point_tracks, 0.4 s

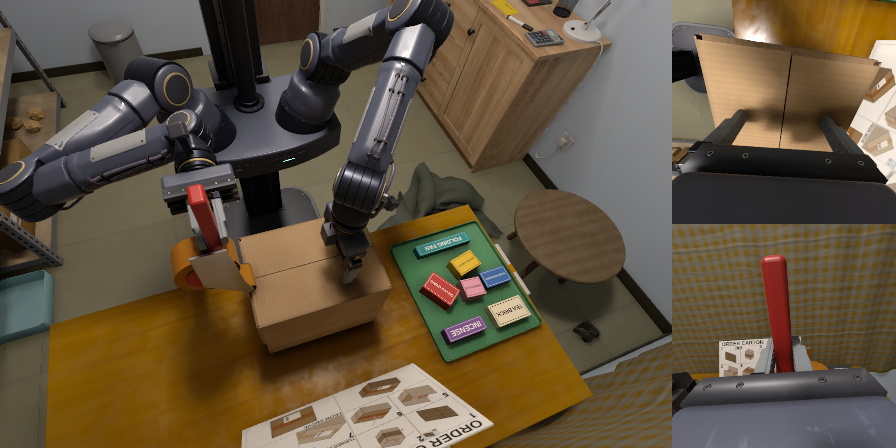R -188 20 544, 35 81 -47, -93 25 -25, 22. L 4 63 764, -15 55 82, 35 81 -47, 109. Base. Camera 918, 7 -52 -85
0: (198.2, 177.0, 0.600)
1: (225.3, 232.8, 0.549)
2: (197.2, 240.0, 0.538)
10: (346.8, 221.8, 0.665)
11: (347.8, 279.4, 0.733)
12: (326.6, 227.9, 0.794)
base: (0.000, 0.000, 0.000)

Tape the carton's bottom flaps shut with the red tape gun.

0: (210.9, 174.3, 0.604)
1: (232.0, 231.5, 0.551)
2: (218.6, 234.5, 0.545)
10: (347.5, 220.6, 0.661)
11: (348.5, 278.9, 0.729)
12: (327.1, 226.8, 0.791)
